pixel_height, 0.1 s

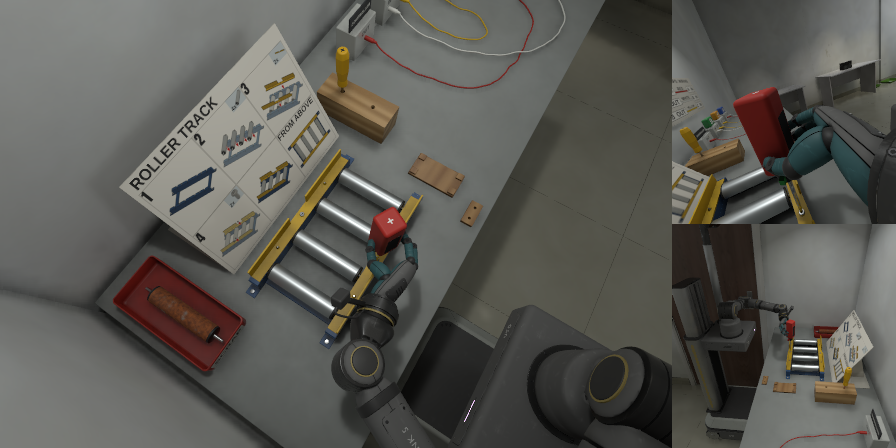R 83 623 203, -23 42 88, 94 -13 31, 36, tips 15 18 104, 19 67 107, -1 66 109. Base. Camera 813, 0 94 35, 100 0 0

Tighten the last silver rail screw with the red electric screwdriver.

R383241184499501500485t500523493i498483498m501488497 B500500500
